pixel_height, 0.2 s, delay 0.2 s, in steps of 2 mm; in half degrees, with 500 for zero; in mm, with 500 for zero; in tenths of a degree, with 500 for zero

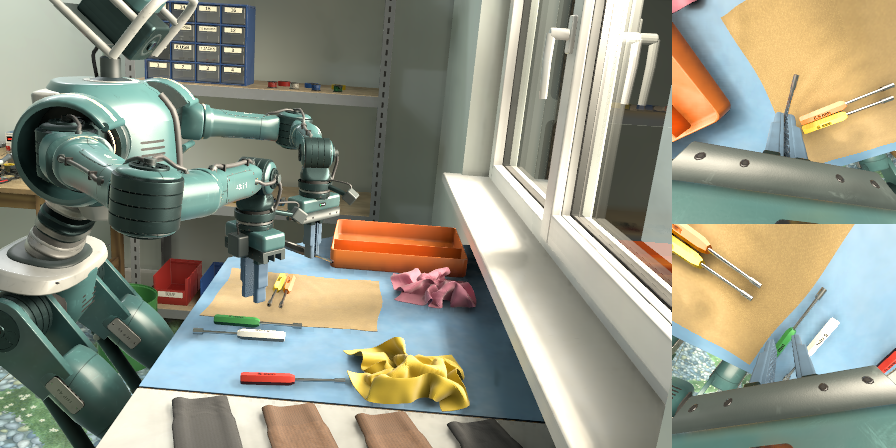R -119 442 1073, 1 100 1, 69 0 -72, 23. L -25 438 1305, 0 100 0, -67 0 -74, 4. Base. Camera 1242, 2 28 96, 100 -6 0

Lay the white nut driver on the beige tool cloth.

R244298399500530500500 L307255402500532500497 B500500500
